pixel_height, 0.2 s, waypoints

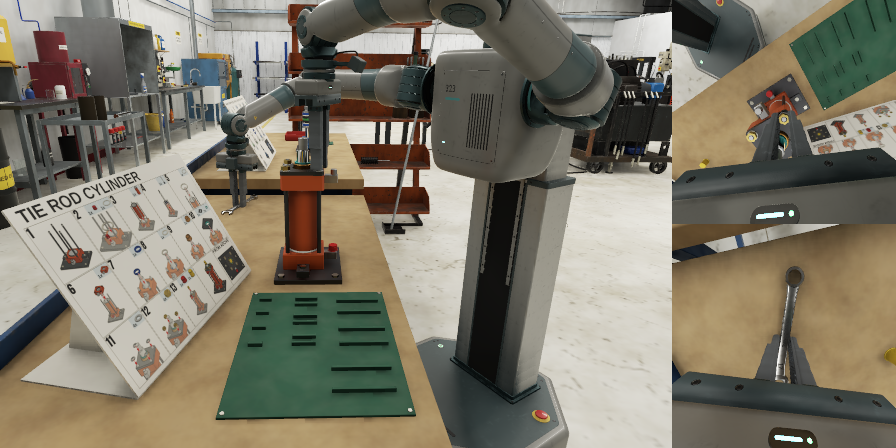R -320 421 1418, 0 100 0, 96 0 -30, 17. L -33 181 910, 0 100 -1, -36 -1 -93, 16. Base. Camera 430, 0 33 94, 100 -1 0

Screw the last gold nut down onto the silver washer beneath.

R239202007500499499483 L317162249500582500484 B500500500
